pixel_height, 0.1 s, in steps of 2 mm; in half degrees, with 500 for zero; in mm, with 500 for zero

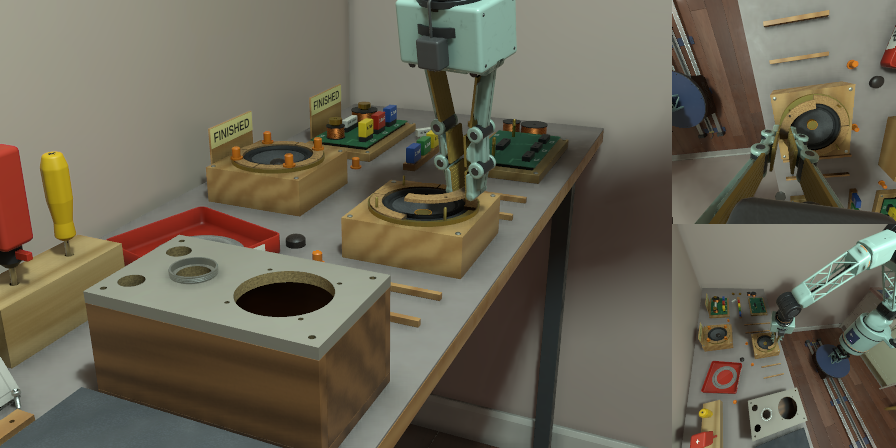R 162 353 1026, 11 98 14, -75 -1 67, 17. Camera 1316, -1 38 93, 100 2 0

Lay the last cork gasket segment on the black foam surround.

R464181479500500500498
